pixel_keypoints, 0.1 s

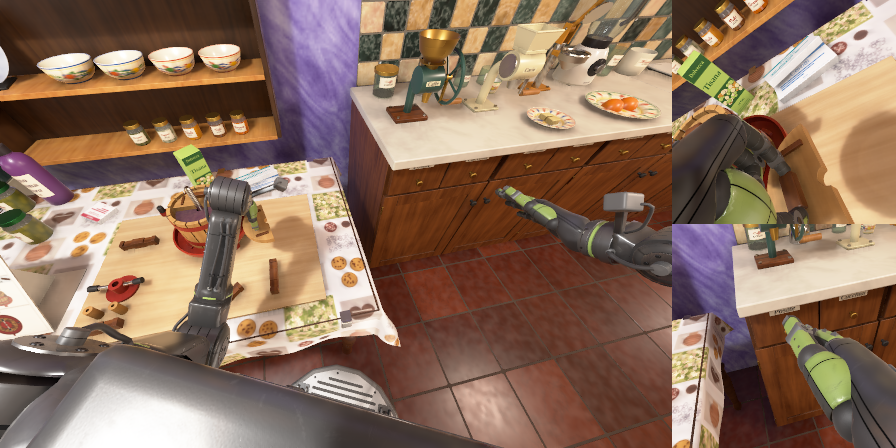R 331 10 491, -63 29 71, 32 -74 59, 28, tips 55 104 74, 26 141 100, 5 154 102, -18 145 97, -40 123 85. L -233 -10 664, 0 62 78, 44 70 -56, 19, tips 15 -23 124, 15 -68 125, 7 -45 63, -10 -43 56, -22 -42 51. Base. Camera 675, 0 -63 -78

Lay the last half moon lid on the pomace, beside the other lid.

R734477500i500503496m500500500r500499501l500500500 L390440439409494456404486441t501480495i503520494m500500500r500500500l500500500 B500500500
